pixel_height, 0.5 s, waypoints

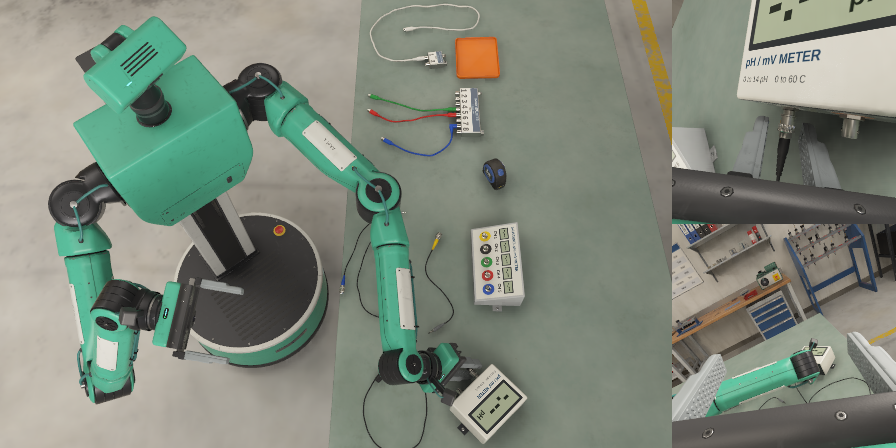R -280 910 332, 98 7 -19, -20 27 -94, 110. L 175 1277 341, 76 64 12, -53 72 -45, 28. Camera 1310, -9 86 50, 99 10 0

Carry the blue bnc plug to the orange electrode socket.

R228323400 L453359073493500509500
